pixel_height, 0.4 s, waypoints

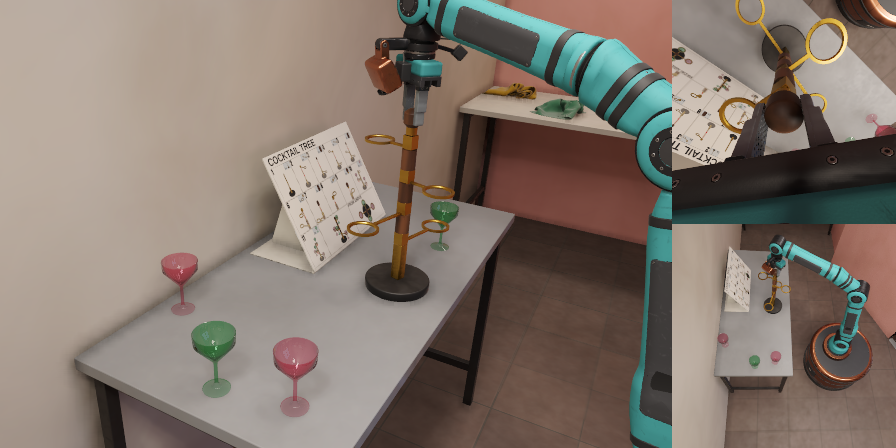R 173 302 1205, 0 100 0, 38 0 -93, 36. Camera 707, 2 42 91, 100 -4 0

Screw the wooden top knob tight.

R412116406499620501490
